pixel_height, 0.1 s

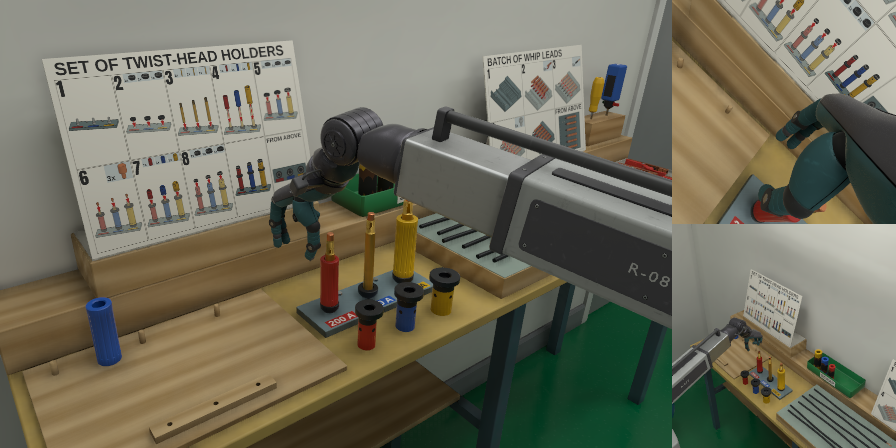R -62 412 794, 1 100 0, -70 1 71, 52, tips 15 13 122, 24 80 123, 6 80 123, -9 31 76, -18 31 68. Base. Camera 572, 1 43 90, 100 -1 0

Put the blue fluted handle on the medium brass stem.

R256255156500483500498t500503500i500501500m500500500r500500502l501501501 B500500500
